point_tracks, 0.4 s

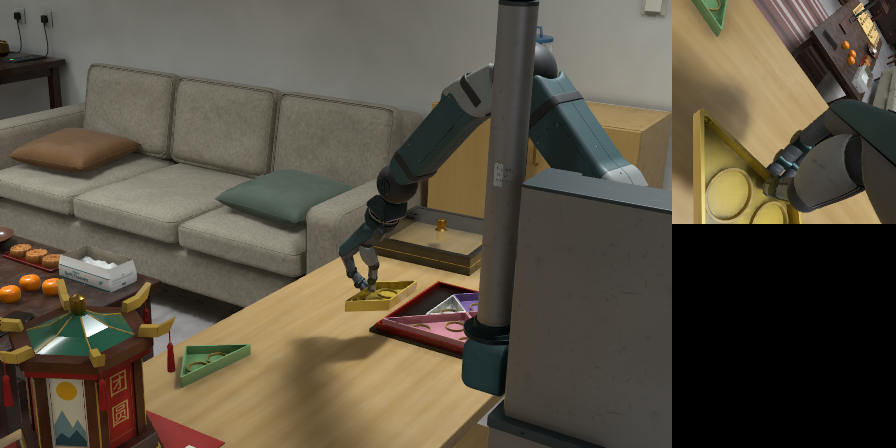R 61 121 1815, 24 91 33, -82 1 57, 0, tips 15 39 124, 20 53 125, 4 54 125. Base. Camera 834, 1 -94 -33
0: (351.8, 229.1, 1.775)
1: (370.7, 284.9, 1.809)
2: (362.1, 284.7, 1.820)
3: (0.015, 0.039, 0.124)
4: (0.020, 0.053, 0.125)
5: (0.004, 0.054, 0.125)
base: (0.000, 0.000, 0.000)

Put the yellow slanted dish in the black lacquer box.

0: (358.5, 222.7, 1.802)
1: (378.1, 277.6, 1.836)
2: (369.7, 277.5, 1.848)
3: (0.016, 0.052, 0.120)
4: (0.021, 0.044, 0.122)
5: (0.004, 0.051, 0.124)
